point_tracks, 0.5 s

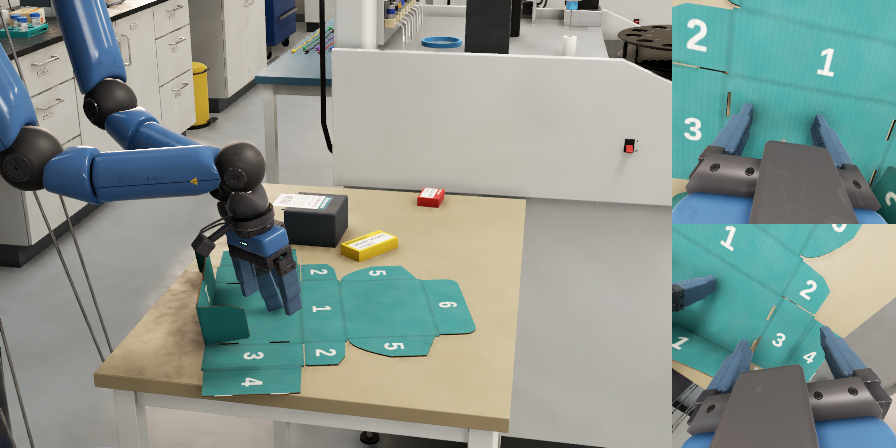R -102 112 1467, 17 87 46, 70 22 -68, 94. L -111 122 1681, 32 88 36, 5 36 -93, 80. Base. Camera 746, -1 -93 -37
0: (253.7, 227.9, 1.412)
1: (246.9, 284.8, 1.506)
2: (293.8, 304.7, 1.428)
10: (249.8, 232.6, 1.638)
11: (273.1, 303.1, 1.634)
12: (273.8, 279.1, 1.727)
base: (0.000, 0.000, 0.000)

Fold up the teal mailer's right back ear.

0: (292.8, 253.3, 1.423)
1: (313.8, 298.3, 1.527)
2: (321.1, 335.6, 1.425)
10: (249.8, 236.8, 1.643)
11: (272.4, 307.3, 1.639)
12: (273.5, 283.4, 1.732)
